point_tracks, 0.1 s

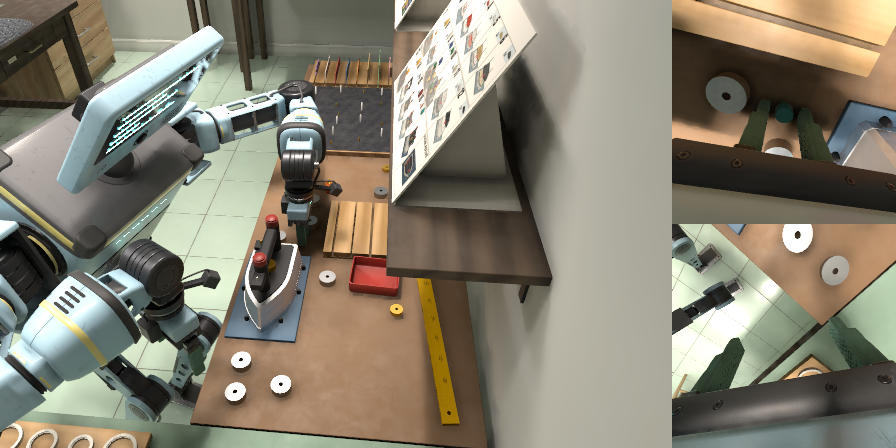R -276 223 904, 0 76 65, 76 43 -50, 97. L -83 28 1276, 1 76 64, -9 64 -76, 32. Base. Camera 862, -1 -76 -65
0: (163.6, 305.0, 0.826)
1: (158.9, 332.0, 0.933)
2: (199.2, 368.4, 0.875)
10: (299.3, 195.6, 1.199)
11: (300.4, 241.1, 1.256)
12: (303.3, 227.3, 1.296)
base: (0.000, 0.000, 0.000)

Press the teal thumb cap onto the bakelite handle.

0: (163.8, 305.1, 0.826)
1: (159.1, 332.0, 0.933)
2: (199.4, 368.5, 0.875)
10: (299.4, 195.6, 1.199)
11: (300.5, 241.2, 1.256)
12: (303.4, 227.4, 1.296)
